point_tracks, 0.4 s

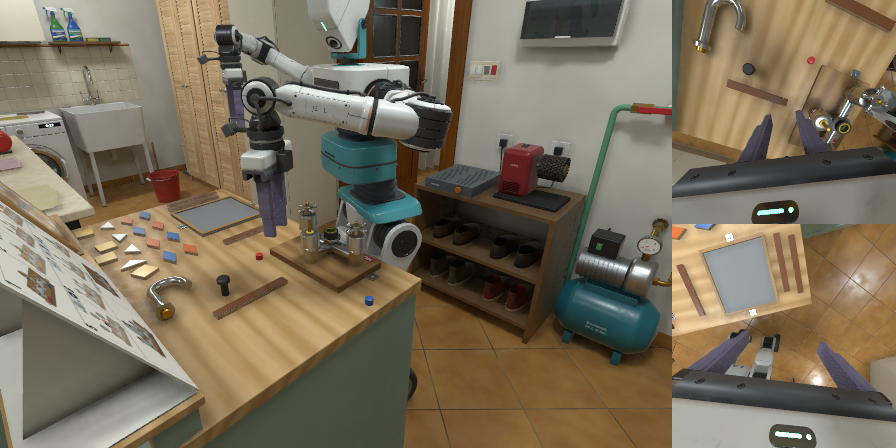R -333 -348 1284, 2 91 42, -39 -38 84, 128. L -126 3 794, 3 90 43, 29 -42 86, 44. Base. Camera 481, -2 -91 -42
0: (231.8, 82.4, 1.233)
1: (240.5, 123.7, 1.222)
2: (232.9, 116.9, 1.346)
10: (268.7, 168.9, 0.743)
11: (281.1, 218.0, 0.821)
12: (268.0, 231.0, 0.766)
base: (0.000, 0.000, 0.000)

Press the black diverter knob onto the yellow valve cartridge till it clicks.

0: (231.7, 82.5, 1.233)
1: (240.4, 123.7, 1.222)
2: (232.9, 116.9, 1.346)
10: (221.4, 181.8, 0.724)
11: (234.3, 230.9, 0.804)
12: (225.1, 245.3, 0.745)
